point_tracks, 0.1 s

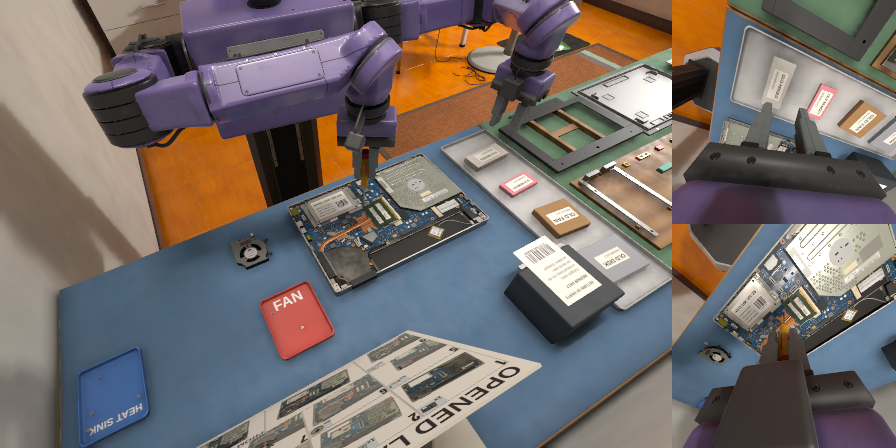R 54 -102 650, 4 62 79, 100 3 -7, 16. L 365 -217 749, 4 62 78, 64 59 -49, 34. Base. Camera 1390, -4 -62 -78
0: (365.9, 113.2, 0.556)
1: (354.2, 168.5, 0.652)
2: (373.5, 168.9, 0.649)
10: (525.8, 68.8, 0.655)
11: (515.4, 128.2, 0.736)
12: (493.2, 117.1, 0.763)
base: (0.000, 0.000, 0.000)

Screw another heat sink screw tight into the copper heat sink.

0: (366.9, 113.1, 0.557)
1: (360.5, 171.2, 0.647)
2: (368.7, 166.3, 0.654)
10: (525.7, 68.9, 0.655)
11: (515.3, 128.3, 0.736)
12: (493.1, 117.2, 0.763)
